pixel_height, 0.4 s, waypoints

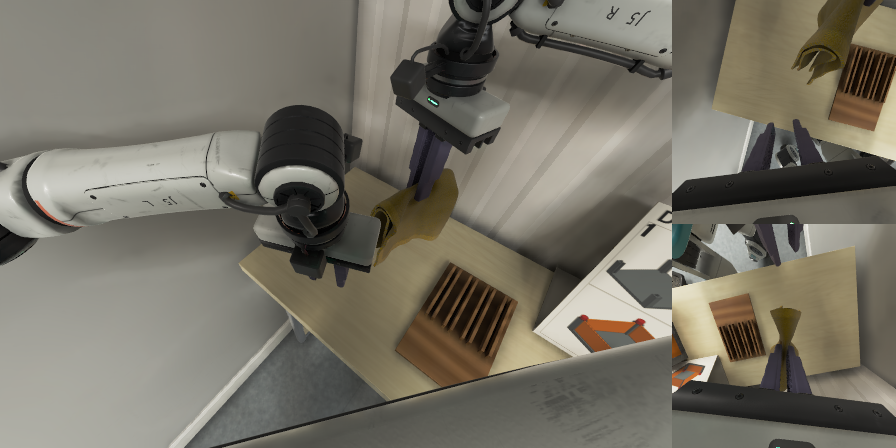R 134 313 318, 0 100 0, -50 0 87, 10. L -13 385 202, 5 99 16, 96 0 -28, 34. Base. Head -12 52. Camera 573, 0 79 62, 100 0 0

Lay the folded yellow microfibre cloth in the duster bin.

R430194264499467500499 L327273188500500500500 B500500500
